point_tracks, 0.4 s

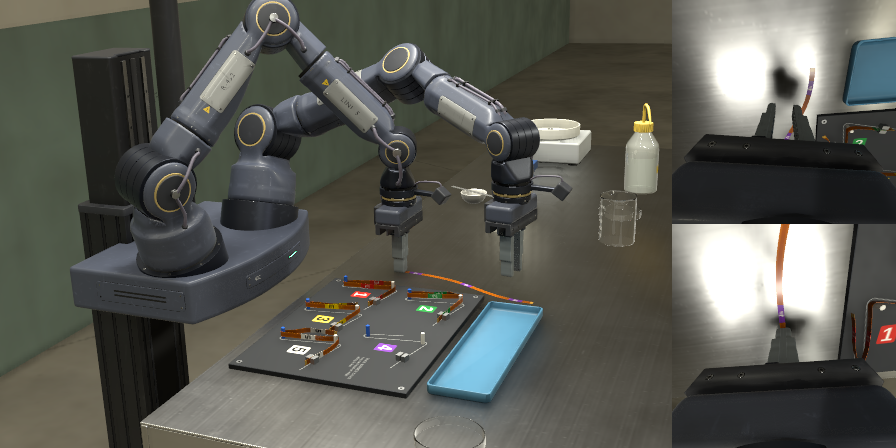R 120 76 1742, 4 96 29, -46 28 -84, 0. L 304 73 1624, 4 96 29, -57 26 -78, 24. Base. Camera 1454, -4 -96 -29
0: (398.1, 202.0, 1.707)
1: (401.6, 262.4, 1.751)
2: (397.3, 265.8, 1.734)
10: (511.1, 198.6, 1.589)
11: (505.0, 269.2, 1.606)
12: (515.7, 261.7, 1.641)
base: (0.000, 0.000, 0.000)

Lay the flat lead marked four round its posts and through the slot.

0: (395.0, 200.6, 1.719)
1: (398.6, 260.6, 1.763)
2: (394.1, 263.9, 1.746)
10: (507.7, 204.2, 1.568)
11: (501.5, 275.6, 1.585)
12: (512.5, 268.0, 1.619)
